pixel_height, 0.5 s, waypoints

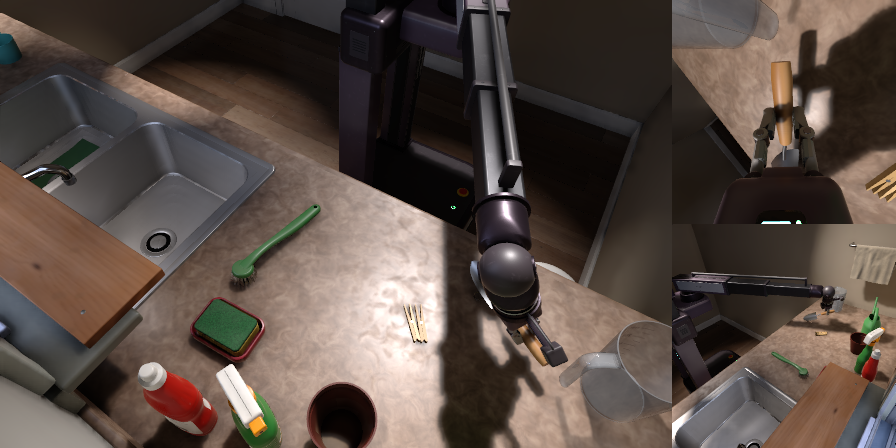R 312 690 291, 42 91 -8, -85 36 -38, 18. Camera 748, 0 80 60, 100 0 0

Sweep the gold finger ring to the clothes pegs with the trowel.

R533334058498519499483
